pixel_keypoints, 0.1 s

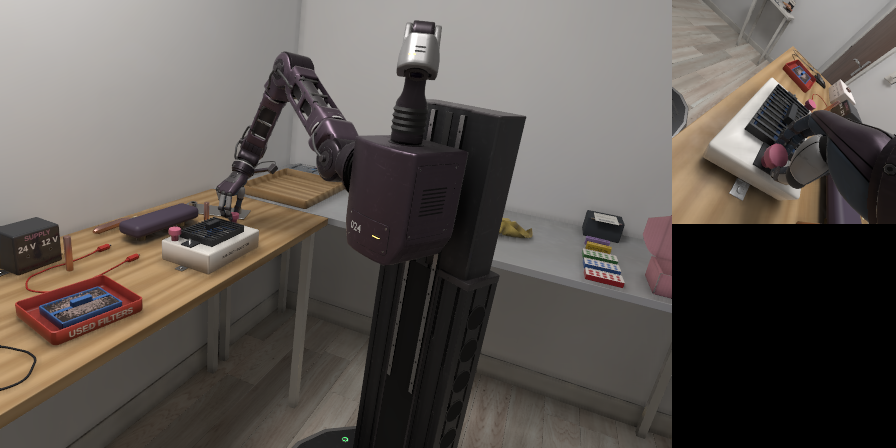R -290 -28 1329, -10 94 34, -49 25 -83, 20, tips 8 23 104, 21 57 105, 5 54 104, -9 36 47, -18 35 43. Base. Camera 543, 11 -93 -34

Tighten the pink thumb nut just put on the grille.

R399422499400482495393486504t504505499i499496499m500498499r500500500l500500500 B500500500
